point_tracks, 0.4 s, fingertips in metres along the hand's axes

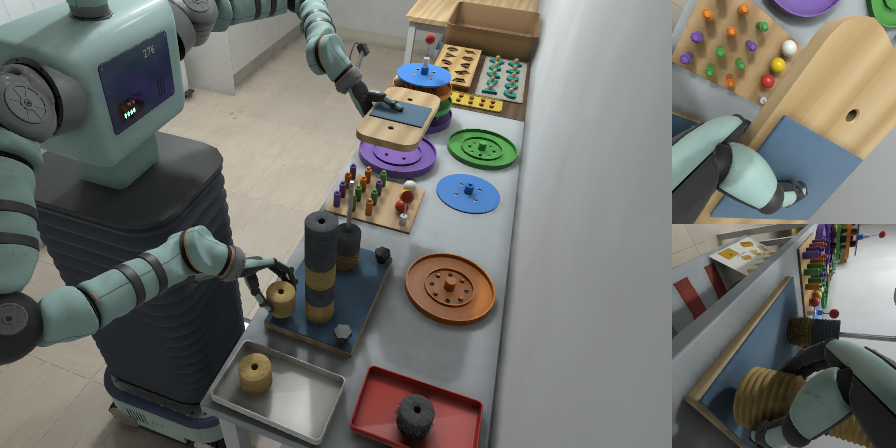R -110 142 905, 50 83 26, 56 -54 63, 48, tips 13 8 105, 18 69 105, 3 69 105. L 135 -238 1011, 88 35 -32, 5 -74 -67, 15, tips 13 -25 104, 18 -53 105, 4 -53 105. Base. Camera 787, 4 -74 -67
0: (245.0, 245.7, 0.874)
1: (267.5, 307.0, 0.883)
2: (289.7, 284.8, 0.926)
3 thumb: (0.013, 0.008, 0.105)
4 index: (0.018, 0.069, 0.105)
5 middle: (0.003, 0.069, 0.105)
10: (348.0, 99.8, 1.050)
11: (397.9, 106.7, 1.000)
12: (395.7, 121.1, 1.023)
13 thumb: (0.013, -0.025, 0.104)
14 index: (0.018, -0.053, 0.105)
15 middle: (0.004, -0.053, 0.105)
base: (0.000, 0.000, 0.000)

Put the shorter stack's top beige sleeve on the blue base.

0: (245.7, 254.2, 0.890)
1: (270.1, 311.9, 0.903)
2: (287.4, 294.4, 0.937)
3 thumb: (0.014, 0.025, 0.103)
4 index: (0.018, 0.059, 0.104)
5 middle: (0.003, 0.062, 0.104)
10: (347.9, 99.6, 1.050)
11: (397.3, 109.6, 1.004)
12: (396.1, 117.9, 1.018)
13 thumb: (0.013, -0.039, 0.100)
14 index: (0.017, -0.042, 0.102)
15 middle: (0.004, -0.046, 0.102)
